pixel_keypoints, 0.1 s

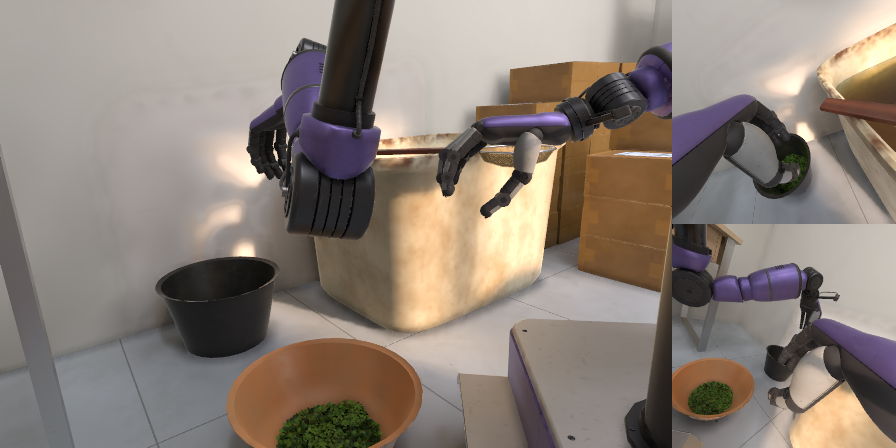R 285 -59 933, -46 87 17, -84 -49 24, 65, tips 26 37 217, 37 127 219, 7 128 219, -22 129 213, -48 133 191. L -118 -146 1211, 6 88 46, 71 29 -65, 62, tips 27 -38 218, 37 -126 219, 7 -126 219, -22 -127 213, -49 -131 191. Camera 683, -6 -97 -25

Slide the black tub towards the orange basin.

R649409498636499499599465485t500499500i500501500m500500500r500500500l500500500 L438380501451447511432437498t500500500i500500501m500501500l500500500
